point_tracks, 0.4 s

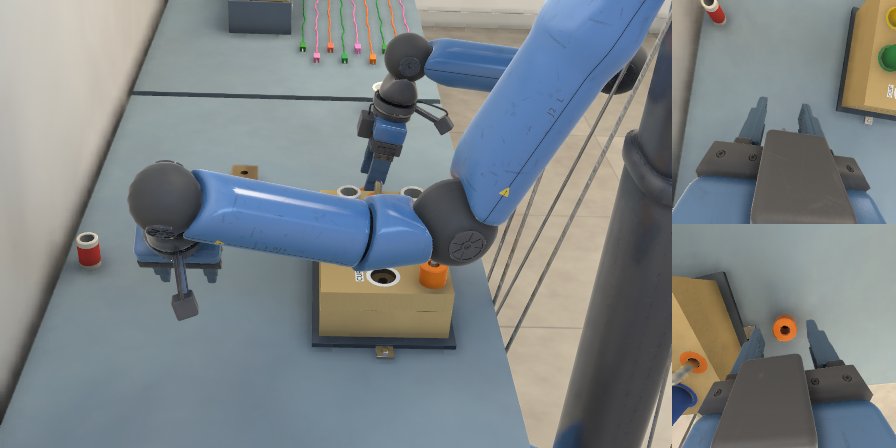R 60 -78 1504, -24 81 54, -2 -56 83, 62. L -184 57 1117, -4 37 93, 100 3 4, 46. Base. Camera 827, 4 -83 -56
0: (389.6, 114.5, 1.440)
1: (371.8, 189.6, 1.470)
2: (369.1, 164.7, 1.538)
10: (176.4, 234.2, 1.006)
11: (214.6, 268.8, 1.119)
12: (161.3, 267.5, 1.116)
base: (0.000, 0.000, 0.000)

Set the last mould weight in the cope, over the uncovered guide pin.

0: (388.9, 124.7, 1.449)
1: (371.1, 199.1, 1.480)
2: (368.5, 173.7, 1.548)
10: (176.2, 234.4, 1.006)
11: (214.5, 269.0, 1.119)
12: (161.1, 267.7, 1.116)
